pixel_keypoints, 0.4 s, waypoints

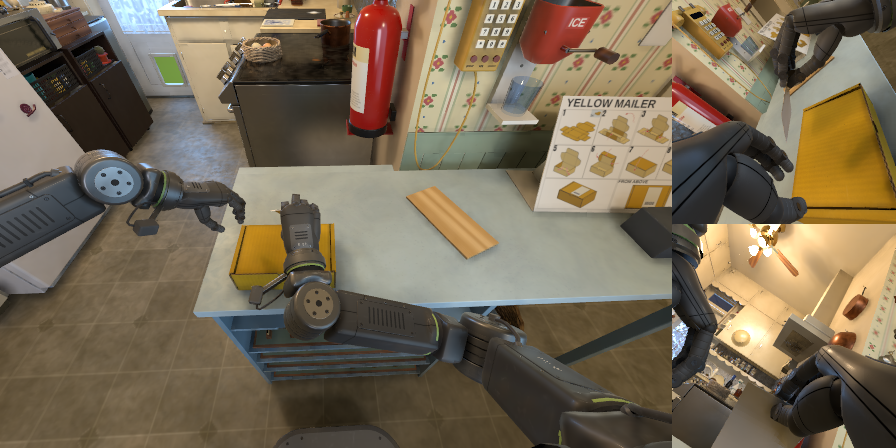R -89 -25 503, -23 -34 91, 0 -94 -35, 0, tips 12 37 103, 17 44 105, 2 45 104, -9 37 101, -23 41 91. L -213 -2 534, 11 60 79, -82 50 -26, 26, tips 12 -20 105, 17 -59 106, 3 -58 105, -10 -59 102, -23 -61 92. Base. Head -3 48. Camera 1349, 1 -66 -75

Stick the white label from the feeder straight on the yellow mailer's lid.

R461545559454510543453496544t502518491i499481490m502491495r500500500l500500500 L363440512381513509405494511t500500501i500500500m500500500r500500500l500500500
